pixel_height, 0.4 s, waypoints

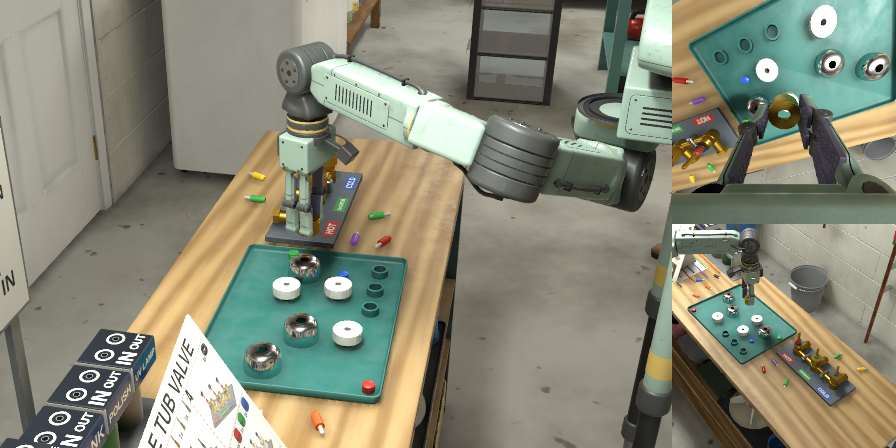R -36 706 1341, 0 100 -1, -52 -1 -85, 37. Camera 869, 1 47 88, 100 -1 0

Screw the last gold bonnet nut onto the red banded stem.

R306184173501449501464
